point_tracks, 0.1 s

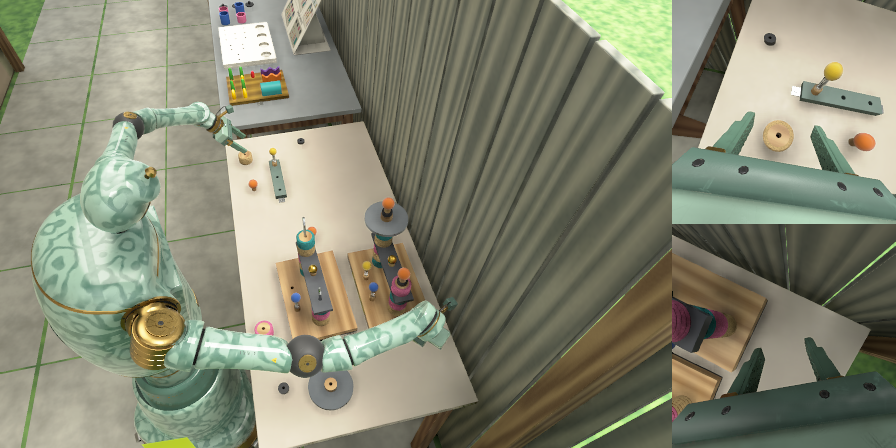R 252 303 1241, 21 37 90, 78 49 -39, 56. L -371 -323 1798, 63 38 68, 19 77 -61, 78. Base. Camera 1309, 0 -62 -79
0: (425.4, 326.0, 1.132)
1: (415.0, 325.1, 1.256)
2: (438.9, 341.4, 1.226)
10: (217.4, 126.2, 1.716)
11: (242.6, 150.3, 1.768)
12: (241.0, 134.0, 1.828)
base: (0.000, 0.000, 0.000)

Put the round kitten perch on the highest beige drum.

0: (425.4, 326.0, 1.133)
1: (415.0, 325.1, 1.256)
2: (438.9, 341.4, 1.226)
10: (218.0, 127.8, 1.722)
11: (243.0, 151.7, 1.774)
12: (241.4, 135.4, 1.834)
